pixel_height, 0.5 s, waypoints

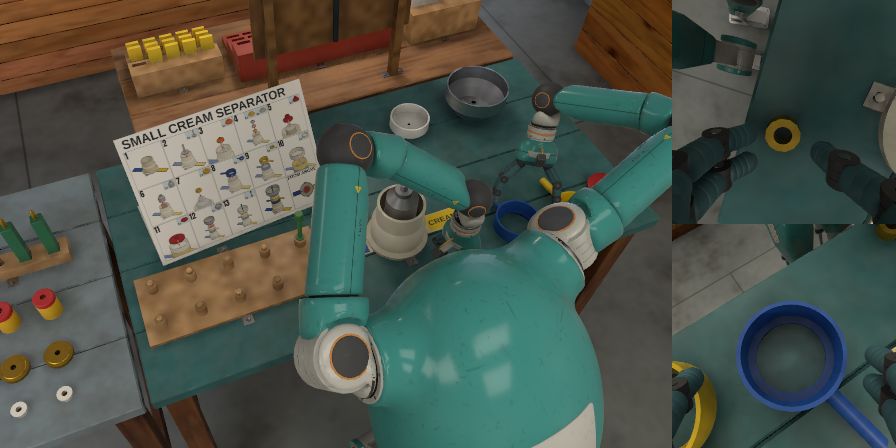R 457 1107 903, -8 86 -50, -99 0 16, 119, tips 0 -69 146, 12 67 147, -12 67 147. L 275 1138 737, 0 100 -1, -61 1 79, 38, tips 0 28 145, 12 -27 147, -12 -27 147. Base. Camera 1174, 1 80 60, 100 -2 0

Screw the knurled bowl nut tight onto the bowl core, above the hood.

R524199067t500500500i500500500m500500500 L449273009500495500501t500499500i500500500m500501500 B500500500
